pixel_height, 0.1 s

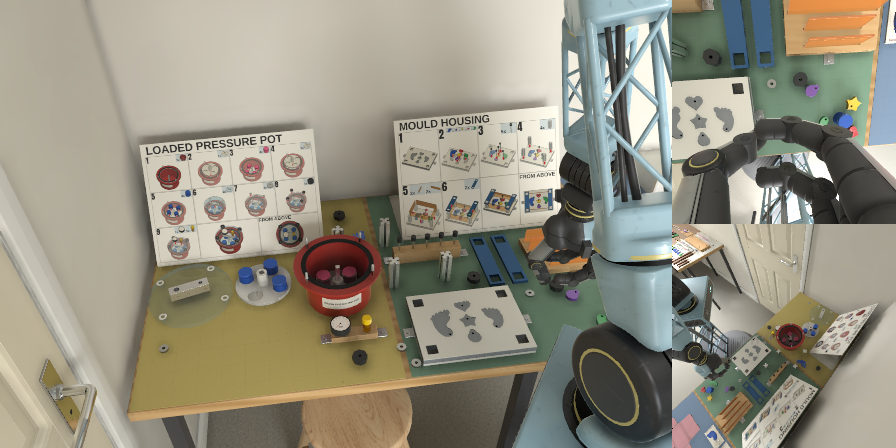R 426 838 832, 5 100 8, 100 -5 -1, 45, tips 0 -35 176, 30 -20 143, 0 33 178, -30 -20 143. Camera 974, -3 64 77, 100 4 0

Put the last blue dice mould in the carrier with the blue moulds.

R597280131500545499499t500499500i500500499m500500500r500500500
